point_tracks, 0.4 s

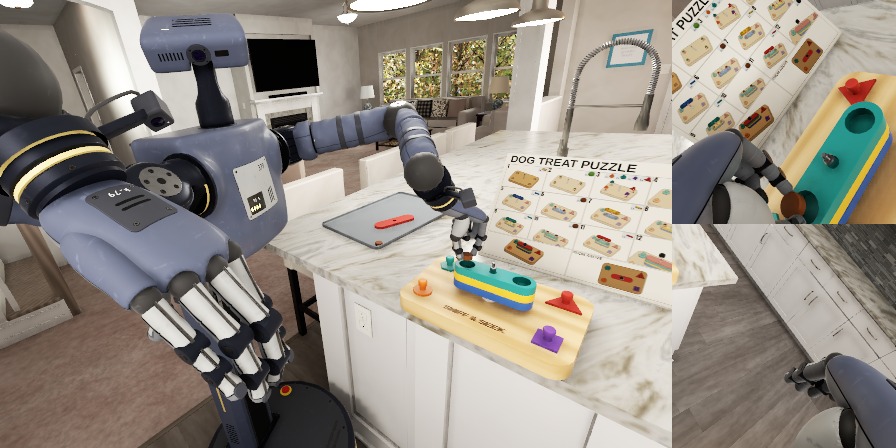R -97 92 254, 9 91 40, 94 6 -35, 96, tips 15 -12 123, 21 106 124, 4 106 125, -13 107 122, -28 104 102. L 286 61 700, 9 91 41, -94 22 -28, 10, tips 15 -29 125, 16 -64 126, 6 -44 70, -10 -41 62, -21 -40 56. Base. Camera 1409, -9 -91 -40
0: (165.8, 196.2, 0.205)
1: (157.5, 327.2, 0.274)
2: (276.1, 354.4, 0.233)
3: (0.015, -0.012, 0.123)
4: (0.021, 0.106, 0.124)
5: (0.004, 0.106, 0.125)
6: (-0.013, 0.107, 0.122)
7: (-0.028, 0.104, 0.102)
10: (470.5, 199.4, 0.651)
11: (460.4, 252.8, 0.696)
12: (471.7, 249.5, 0.704)
13: (0.015, -0.029, 0.125)
14: (0.016, -0.064, 0.126)
15: (0.006, -0.044, 0.070)
16: (-0.010, -0.041, 0.062)
17: (-0.021, -0.040, 0.056)
base: (0.000, 0.000, 0.000)

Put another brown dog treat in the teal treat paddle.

0: (166.0, 195.1, 0.206)
1: (157.7, 326.2, 0.274)
2: (276.1, 353.1, 0.234)
10: (470.9, 199.7, 0.650)
11: (463.1, 252.7, 0.695)
12: (470.7, 250.4, 0.701)
13: (0.016, -0.034, 0.124)
14: (0.016, -0.060, 0.125)
17: (-0.021, -0.040, 0.057)
